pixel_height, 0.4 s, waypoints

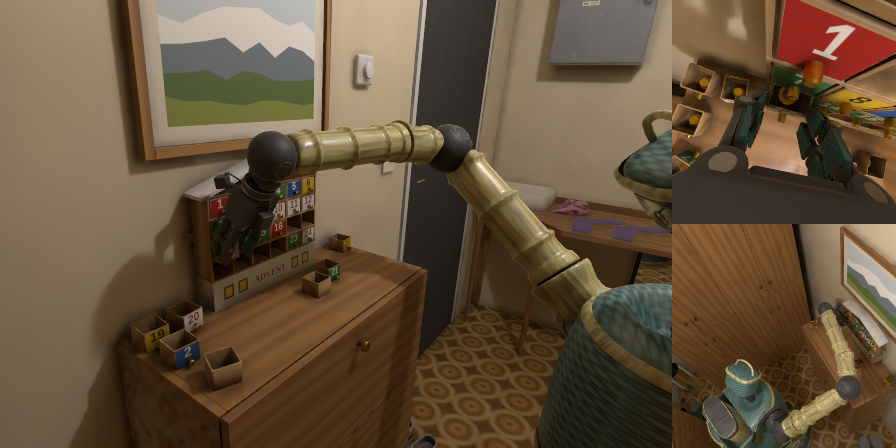R -200 316 775, -40 87 29, 58 0 81, 49. Camera 468, 1 32 95, 100 -3 0

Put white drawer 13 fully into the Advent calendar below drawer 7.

R232246153500500500512
